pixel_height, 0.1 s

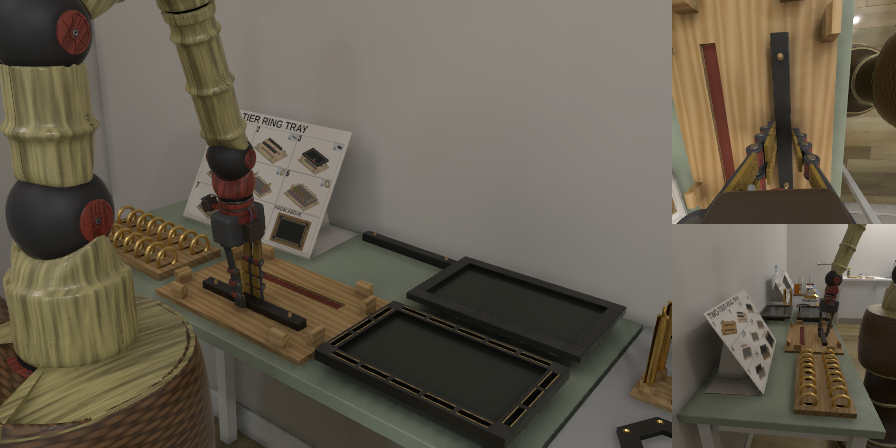R -160 617 1176, 6 100 7, -63 9 -77, 23. Base. Camera 635, 1 37 93, 100 -2 0

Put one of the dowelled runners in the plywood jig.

R246293015492500506487
